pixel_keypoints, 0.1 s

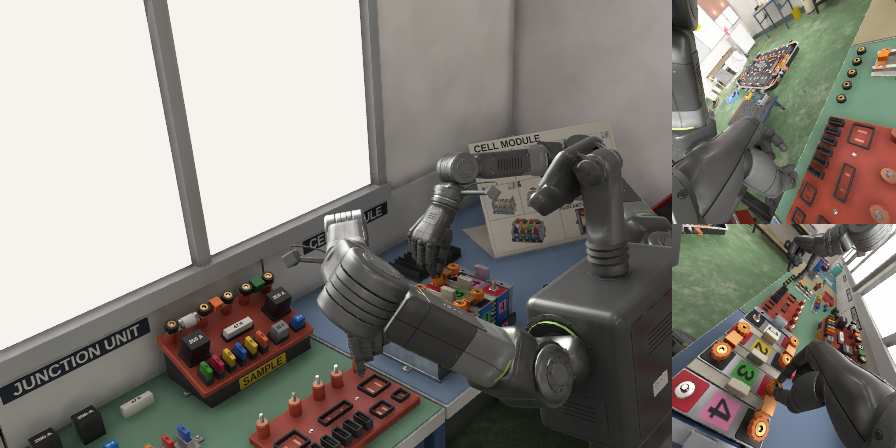R 213 99 1520, 9 90 42, -69 36 -63, 0, tips 15 35 124, 16 57 125, 6 43 74, -10 40 66, -21 39 59. L 37 234 1218, 8 91 41, -17 -40 90, 20, tips 15 -22 124, 15 -71 126, 7 -43 74, -10 -40 66, -22 -39 59. Base. Camera 1724, -8 -91 -41

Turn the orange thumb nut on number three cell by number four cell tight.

R597495502604568500593573503t500500500i499502500m500500500r500500500l500500500 L516612500518692502523714498t500500500i500500500m500500500r500500500l501500499 B500500500
